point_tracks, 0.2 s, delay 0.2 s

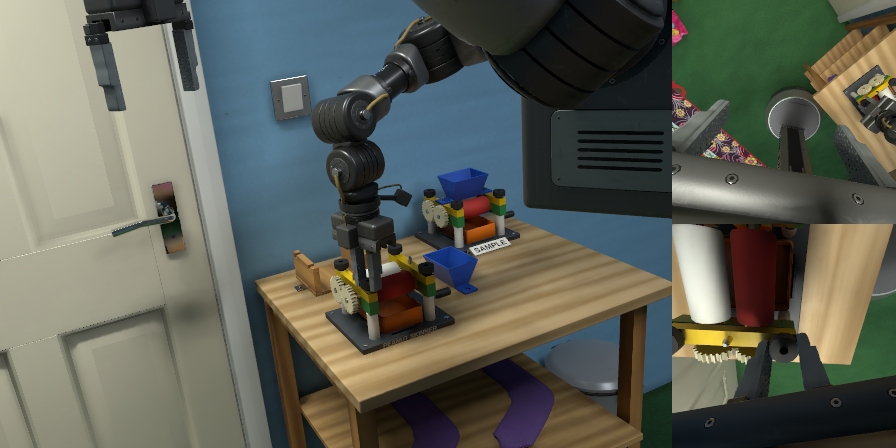R 56 99 1138, 12 93 34, 64 19 -74, 27. L -216 -160 783, 12 93 34, 52 -35 78, 110. Base. Camera 611, -12 -93 -34
0: (360.0, 215.1, 1.098)
1: (358.0, 276.5, 1.156)
2: (376.5, 283.4, 1.121)
10: (131.4, -17.2, 0.742)
11: (191.6, 79.3, 0.833)
12: (111.0, 100.3, 0.732)
base: (0.000, 0.000, 0.000)

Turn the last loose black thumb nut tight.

0: (360.0, 215.2, 1.098)
1: (369.3, 275.3, 1.156)
2: (364.8, 284.9, 1.121)
10: (131.6, -17.1, 0.742)
11: (191.7, 79.3, 0.834)
12: (111.1, 100.3, 0.733)
